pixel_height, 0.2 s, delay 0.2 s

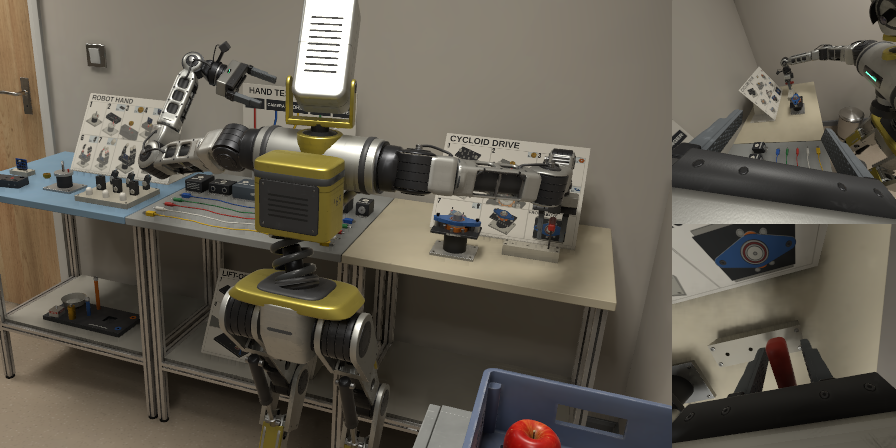R 604 636 1677, 1 100 -1, 94 -1 -34, 46. L -187 300 1843, 95 28 -16, -27 43 -86, 110. Base. Camera 704, 1 35 94, 100 -3 0

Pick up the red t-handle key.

R549237061500500500500 L263090404 B500500500
